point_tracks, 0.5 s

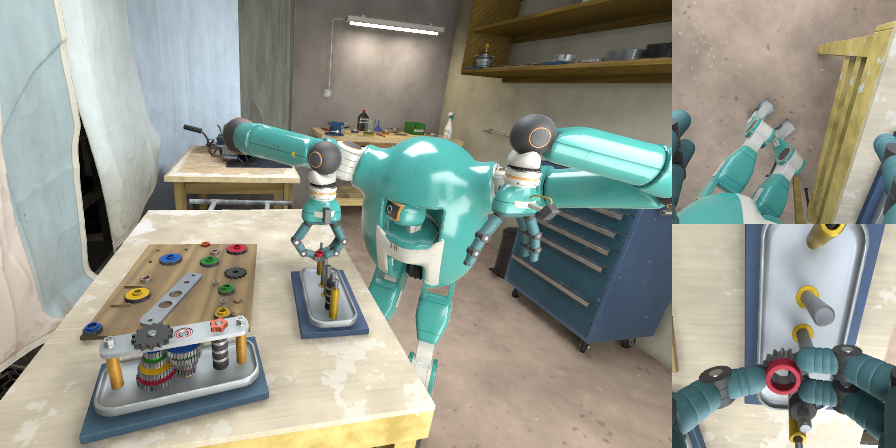R -41 78 834, -7 93 35, 94 -5 33, 18, tips 0 -19 129, 12 16 131, -12 16 131. L 329 63 700, -7 93 36, -95 5 -31, 126, tips 0 75 145, 12 -74 147, -12 -74 147. Base. Camera 503, 7 -93 -36
0: (320.7, 207.7, 0.792)
1: (309.9, 256.4, 0.827)
2: (325.3, 255.1, 0.840)
3: (0.000, -0.019, 0.129)
4: (0.012, 0.016, 0.131)
5: (-0.012, 0.016, 0.131)
10: (515.3, 196.8, 0.658)
11: (469.8, 257.5, 0.678)
12: (528.8, 251.7, 0.723)
13: (0.000, 0.075, 0.145)
14: (0.012, -0.074, 0.147)
15: (-0.012, -0.074, 0.147)
base: (0.000, 0.000, 0.000)

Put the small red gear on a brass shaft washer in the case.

0: (331.2, 212.4, 0.792)
1: (322.9, 260.7, 0.830)
2: (332.3, 259.8, 0.838)
3: (0.000, -0.011, 0.125)
4: (0.012, 0.008, 0.128)
5: (-0.012, 0.008, 0.127)
10: (515.2, 196.6, 0.658)
11: (469.7, 257.2, 0.678)
12: (528.6, 251.5, 0.723)
